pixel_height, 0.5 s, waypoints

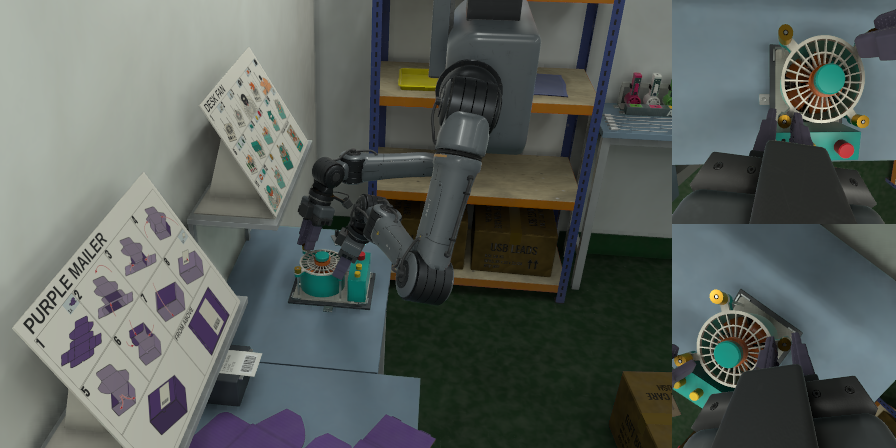R -86 1029 1628, -30 93 -23, -60 0 80, 23. L 8 1030 1499, -36 93 11, 30 0 96, 23. Base. Camera 1134, 0 51 86, 100 0 0

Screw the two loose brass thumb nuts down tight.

R311241106500500500500 L340269104 B500500500
